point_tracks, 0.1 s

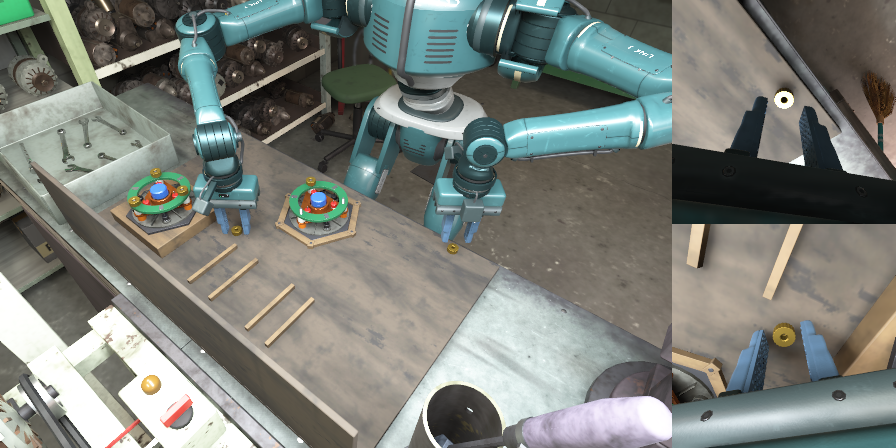R -204 6 863, -1 70 72, -100 -3 2, 33. L 230 21 807, 0 71 71, 100 2 -2, 33. Base. Camera 650, 0 -70 -71
0: (224.3, 180.5, 0.777)
1: (247.9, 226.3, 0.862)
2: (222.0, 225.6, 0.863)
10: (470.1, 185.3, 0.723)
11: (469.7, 234.1, 0.807)
12: (441.9, 233.6, 0.808)
base: (0.000, 0.000, 0.000)

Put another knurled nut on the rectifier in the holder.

0: (224.4, 181.3, 0.779)
1: (247.8, 227.0, 0.864)
2: (222.0, 226.3, 0.865)
